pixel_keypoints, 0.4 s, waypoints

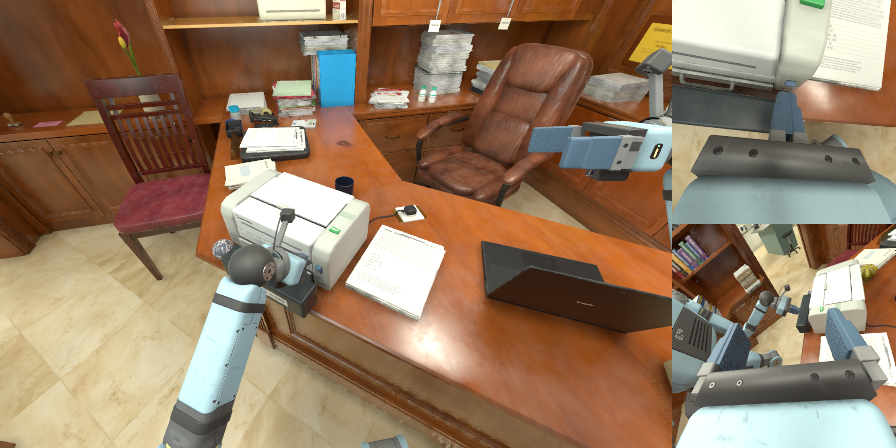R 320 -114 388, -97 -5 23, 23 -43 87, 94. L -83 89 619, 36 9 93, 86 35 -37, 0. Camera 663, 0 -73 -68

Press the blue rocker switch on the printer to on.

R818380501 L439587527470582522463577522
